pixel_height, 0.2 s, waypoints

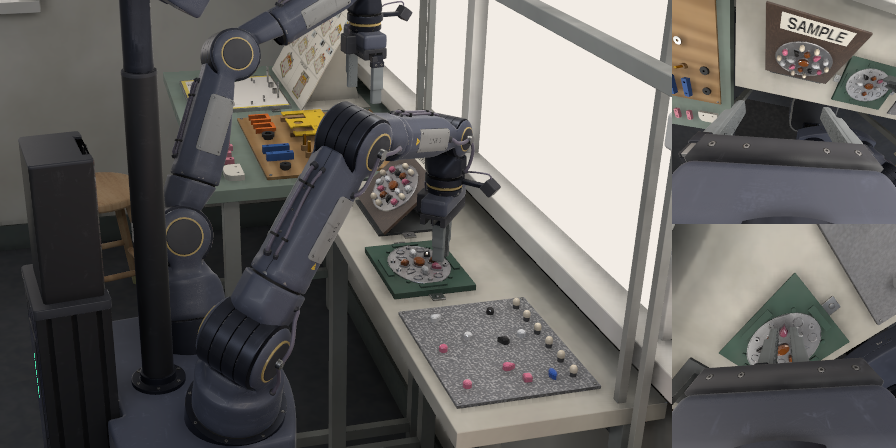R 195 812 1688, 0 100 0, -42 0 -91, 16. L 59 598 1989, 0 100 0, 37 0 -93, 110. Base. Camera 857, 0 41 91, 100 -1 0

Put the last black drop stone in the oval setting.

R446251058500504500509 L363088259500500500500 B500500500
